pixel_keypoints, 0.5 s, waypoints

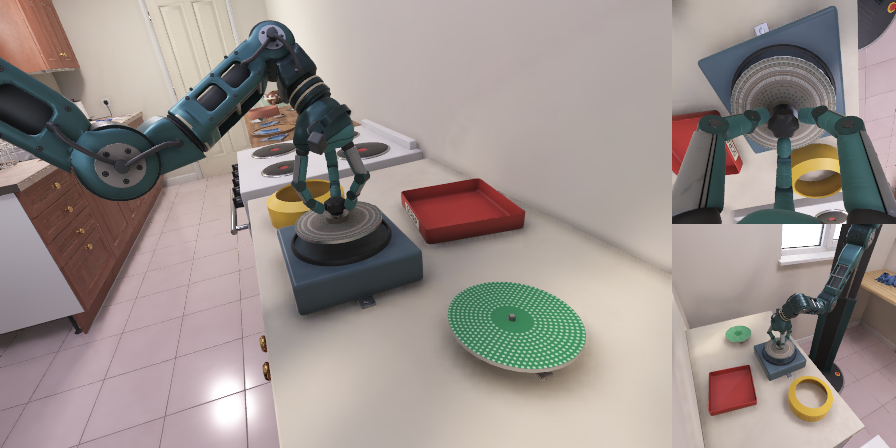R -3 -41 597, 14 88 45, -83 -14 54, 39, tips 0 -29 152, 24 14 153, -24 14 153. Base. Camera 1263, -15 -88 -45

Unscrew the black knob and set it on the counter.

R486354502503466503492457497t500513497i484491495m516491494 B500500500
